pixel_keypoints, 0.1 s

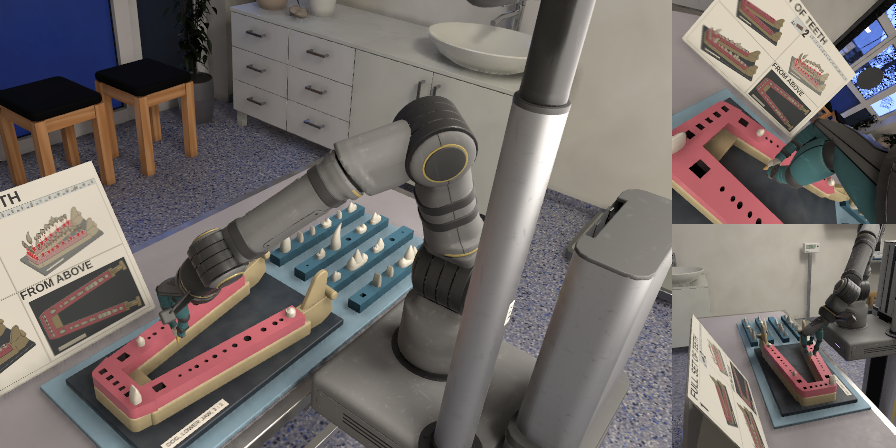R -248 161 951, -6 84 54, -69 -43 58, 2, tips 13 29 105, 13 50 106, 6 37 56. Base. Camera 1608, 7 -84 -54

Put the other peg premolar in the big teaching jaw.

R334600472344696474338687472t500508498i501492498m500500499 B500500500
